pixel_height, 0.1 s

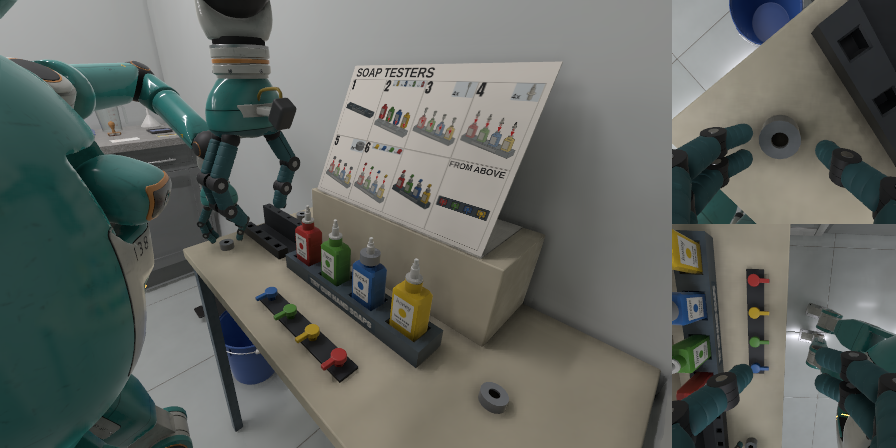R -100 152 366, -1 100 0, -70 -1 -72, 49, tips 0 -33 145, 12 32 147, -12 32 146. L -292 390 723, 0 100 0, 100 0 2, 49, tips 0 34 145, 12 -32 146, -12 -33 147. Base. Camera 427, 0 44 90, 100 0 0

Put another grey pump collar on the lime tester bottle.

R257203275500500500501t500500500i500500500m500500500 L225237031500500500499t500500500i500500500m500499500 B500500500
